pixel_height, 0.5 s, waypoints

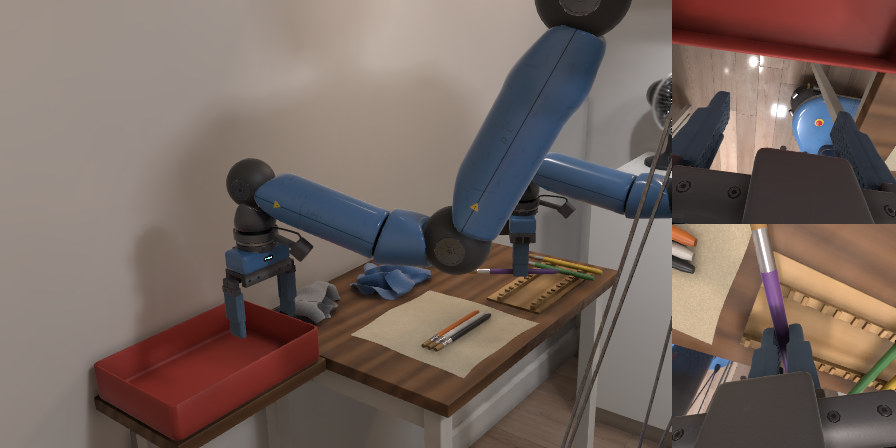R 343 629 1477, 1 100 1, 14 -1 99, 11. L -145 546 1136, 0 100 0, 70 0 72, 94. Base. Camera 702, -2 33 94, 100 5 0

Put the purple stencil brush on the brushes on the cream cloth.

R483291060499432500497 L263316156 B500500500
